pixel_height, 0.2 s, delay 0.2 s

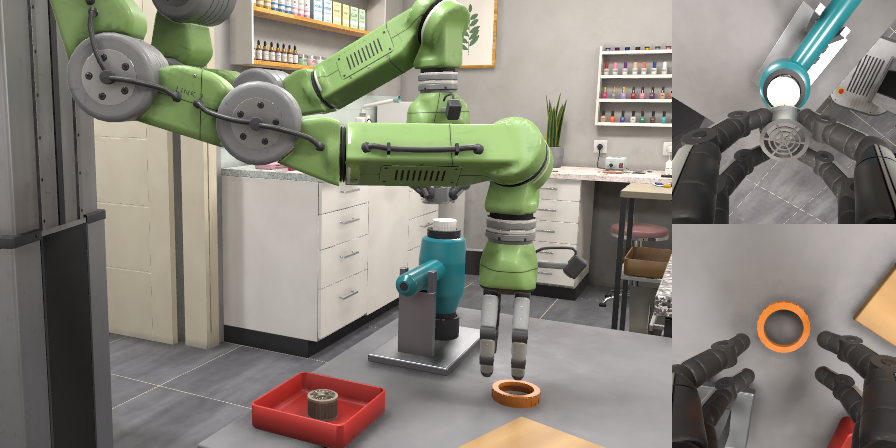R 215 309 870, 0 100 0, -27 0 -96, 58, tips 18 -37 146, 18 37 147, -18 37 147, -18 -37 146. L 160 126 1107, 4 100 -2, -99 3 -12, 21, tips 19 19 146, 18 -18 146, -18 -17 146, -18 18 145. Base. Camera 364, 0 16 99, 100 -1 0

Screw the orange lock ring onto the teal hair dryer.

R516384019500500500486t500507501i500495500m500495500r500505501 L440201222493500483485t499491497i504518493m504516494r504481492 B500500500
